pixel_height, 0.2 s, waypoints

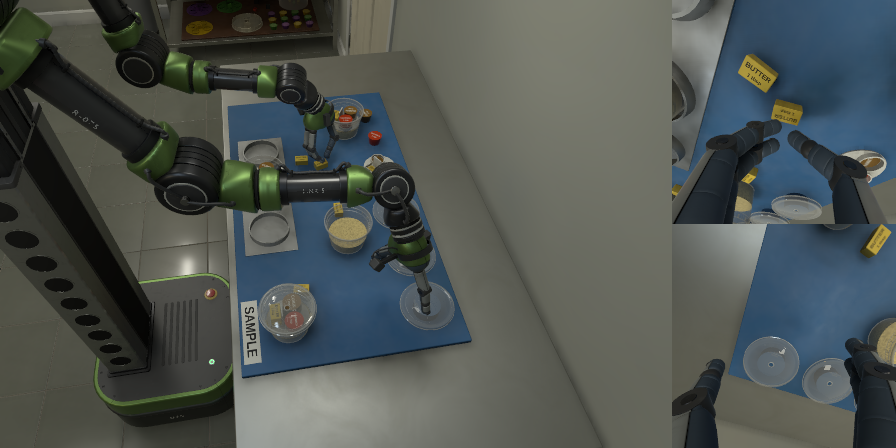R 150 838 523, 0 100 0, -58 0 81, 126, tips 0 -75 146, 12 74 147, -12 74 147. L -19 921 983, 9 97 -24, 80 8 60, 7, tips 0 13 145, 12 -11 147, -12 -12 147. Base. Camera 985, 1 78 63, 100 -2 0

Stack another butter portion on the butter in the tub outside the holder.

R400280147t500500500i500500500m500500500 L322154062500500500501t500500500i500500500m500500500 B500500500
